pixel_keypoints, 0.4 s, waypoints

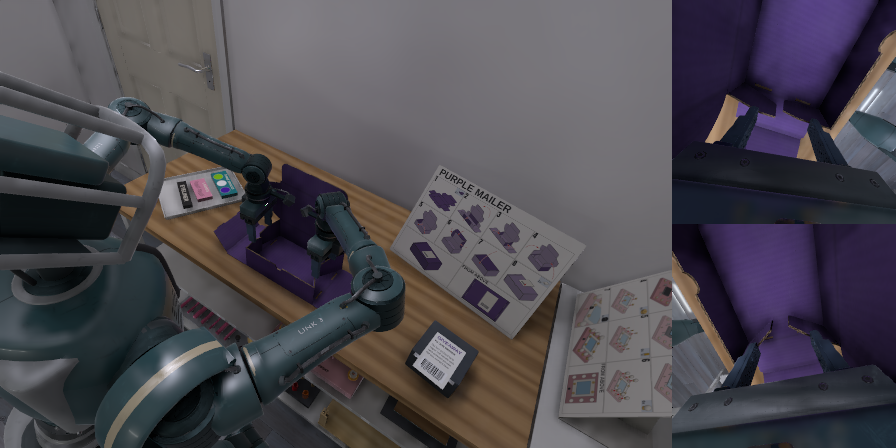R -32 109 969, -10 72 68, 54 -53 65, 70. L -217 15 1030, -11 72 69, -41 60 -69, 70. Base. Camera 821, 10 -73 -68

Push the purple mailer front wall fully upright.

R491516507478577506495547506 L423463510416526509434498509 B500500500
